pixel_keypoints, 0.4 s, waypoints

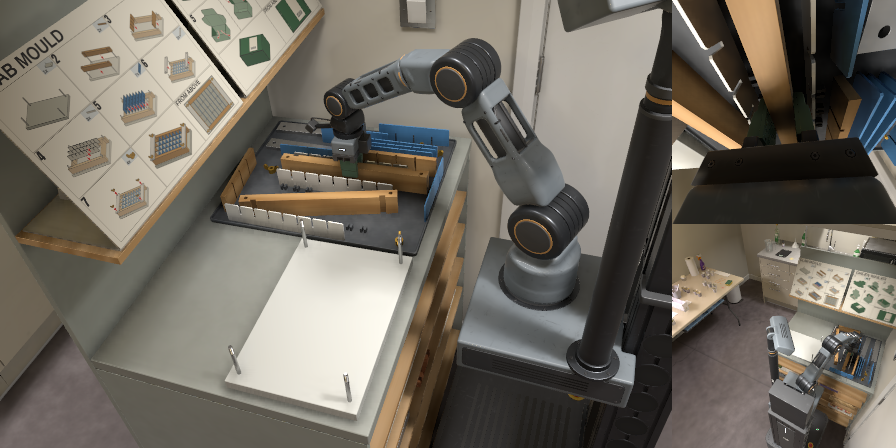R 39 -134 1512, 10 74 66, 33 -65 68, 24. Base. Camera 968, -10 -74 -67

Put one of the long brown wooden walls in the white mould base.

R509317442513390451515383441 B500500500
